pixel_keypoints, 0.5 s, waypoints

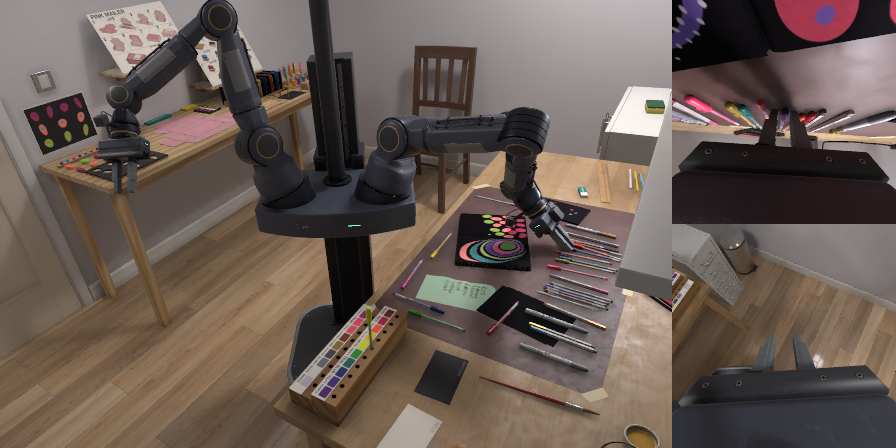R -517 -87 1164, 5 99 -11, -99 6 9, 24. L 654 61 1343, 65 76 -1, 56 -47 68, 16. Base. Camera 820, -10 -85 -51

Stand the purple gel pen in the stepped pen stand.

R289374500 L701479498730525494729530502 B500500500
